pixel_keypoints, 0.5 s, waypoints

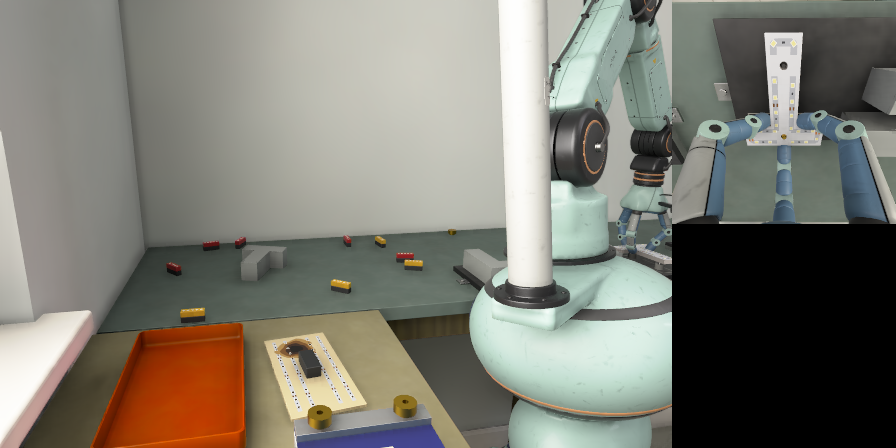R 717 53 1133, 0 96 27, -95 -8 31, 36, tips 0 -26 145, 21 12 145, -24 14 146. Base. Camera 381, 0 -97 -25

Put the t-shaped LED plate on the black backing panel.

R806462501807536503787534499t499502500i490501497m514494495 B500500500
